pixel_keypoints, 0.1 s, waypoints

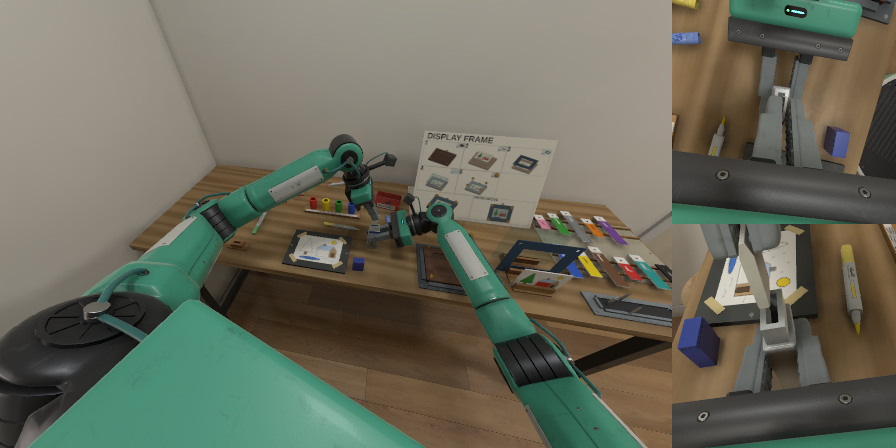R 111 37 726, -90 25 35, 9 -69 72, 18. L 112 -27 662, 43 67 60, -10 70 -71, 5. Base. Head 28 44. Camera 588, 0 -72 -70

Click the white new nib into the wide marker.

R571502499534519508533512491 L523437507537488511537482502 B500500500 E498500
